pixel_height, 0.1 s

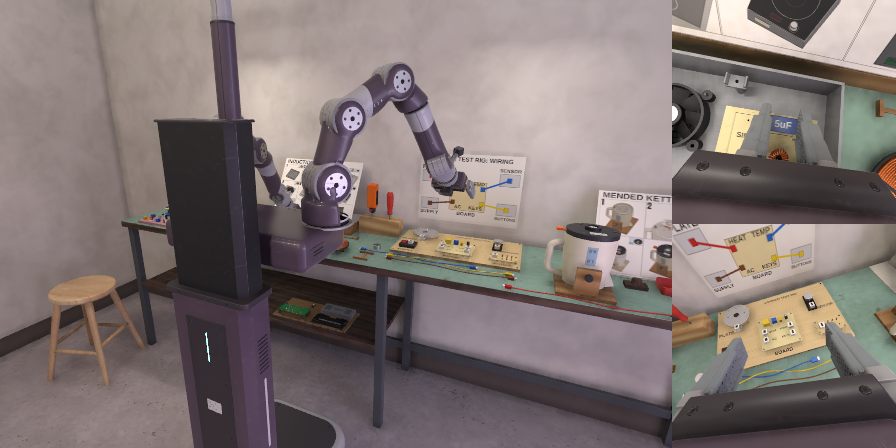R 399 284 1277, 48 53 70, 83 0 -56, 94. L -178 518 1700, 28 77 58, 90 0 -44, 31. Base. Camera 575, 0 29 96, 100 1 0

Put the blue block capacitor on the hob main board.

R455191291 L296224047500500500469 B500500500
